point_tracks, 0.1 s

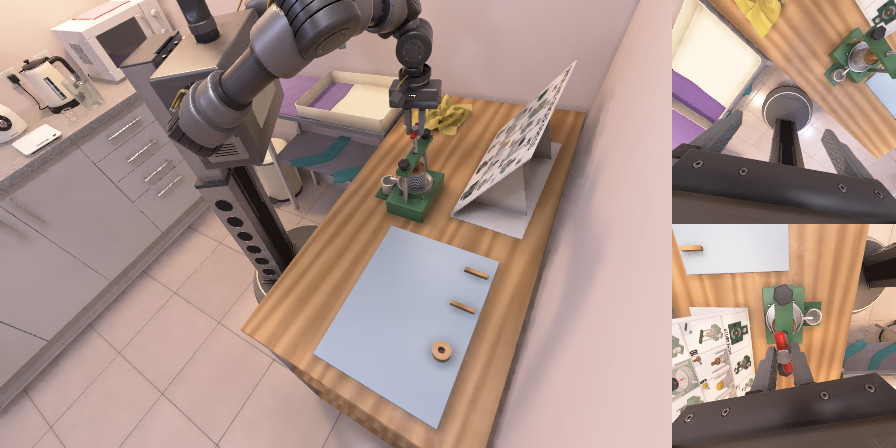R 200 -239 818, 19 62 76, -92 -16 37, 19. L 19 -522 893, 19 62 76, -7 78 -63, 110. Camera 766, -19 -62 -76
0: (413.8, 83.2, 0.727)
1: (422.0, 128.8, 0.811)
2: (406.5, 128.0, 0.825)
10: (333.1, -18.4, 0.802)
11: (340.4, 43.6, 0.853)
12: (342.9, 24.1, 0.934)

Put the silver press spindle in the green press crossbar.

0: (413.9, 85.3, 0.731)
1: (420.0, 130.4, 0.817)
2: (408.6, 129.8, 0.827)
10: (333.0, -18.4, 0.802)
11: (340.3, 43.5, 0.853)
12: (342.8, 24.0, 0.934)
